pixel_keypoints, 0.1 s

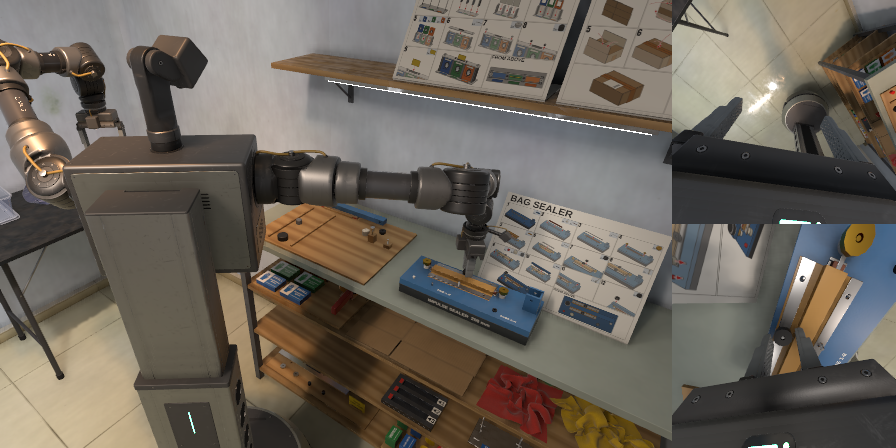R 395 135 1280, 1 86 52, -8 51 -85, 31. L -752 -251 1401, 1 86 52, 100 -2 2, 110. Base. Camera 864, -1 -86 -52

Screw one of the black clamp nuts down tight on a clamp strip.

R636515501627558501632574501 L261331500 B500500500
